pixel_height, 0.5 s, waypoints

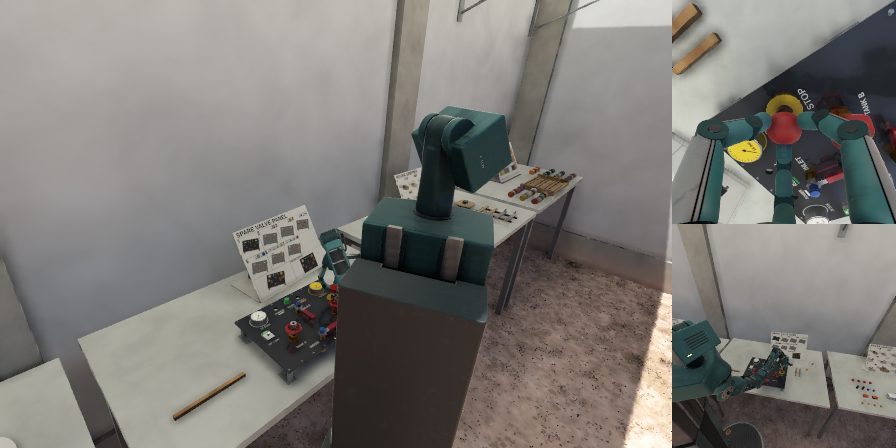R 25 780 1136, 0 100 0, -28 0 -96, 32, tips 0 -24 152, 22 12 152, -21 12 152. Base. Camera 899, 2 42 91, 100 -4 0

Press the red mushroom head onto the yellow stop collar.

R333288105500500500486t500518492i479488488m524486487 B500500500
